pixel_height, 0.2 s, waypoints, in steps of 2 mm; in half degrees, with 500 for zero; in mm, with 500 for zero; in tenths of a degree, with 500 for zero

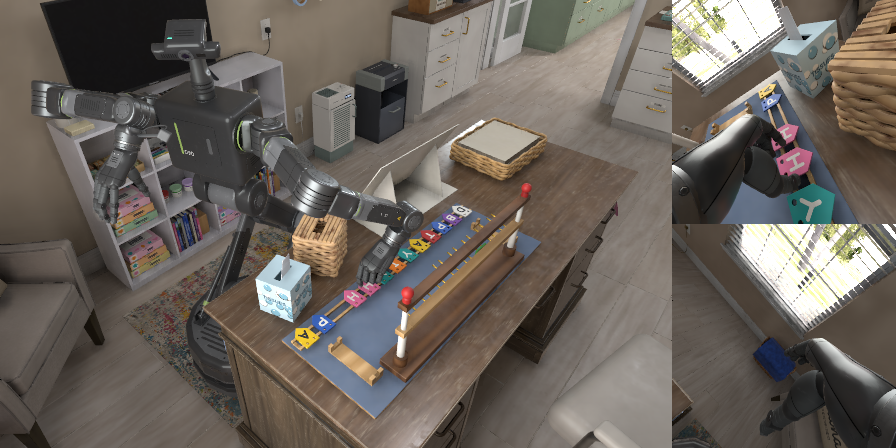R -512 689 953, 0 100 1, -43 0 -90, 96, tips 15 -12 123, 21 106 124, 4 106 125, -13 107 122, -28 104 102. L 84 1002 1013, -10 99 10, 69 0 72, 31, tips 15 -15 125, 15 -78 125, 6 -43 74, -10 -40 66, -22 -40 59. Base. Camera 1838, -1 62 78, 100 1 0

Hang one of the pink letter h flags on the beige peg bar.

R128204574500500500500 L367279412500500500500t499500500i499500500m500500500r500500500l500500500 B500500500
